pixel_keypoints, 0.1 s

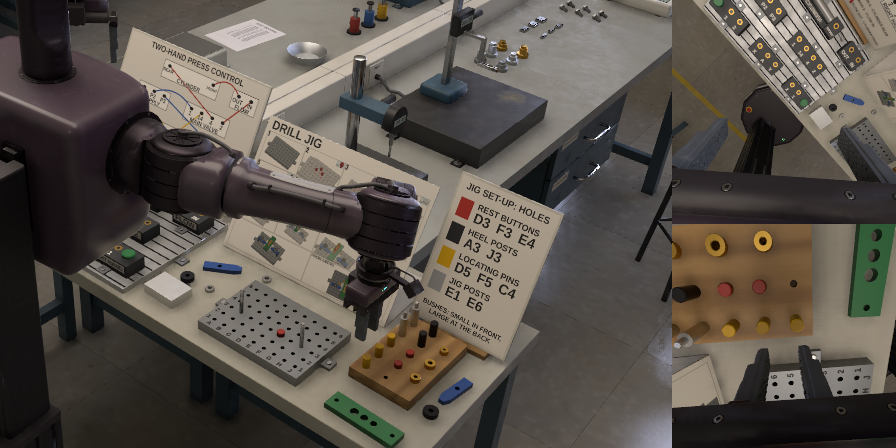R 57 193 1815, -9 82 56, -59 41 -69, 28. L -477 -316 1840, -8 82 57, 99 -1 16, 110. Base. Camera 1274, 8 -82 -57

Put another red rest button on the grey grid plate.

R563595498562662498547680498 L241156500281247500210246500 B500500500
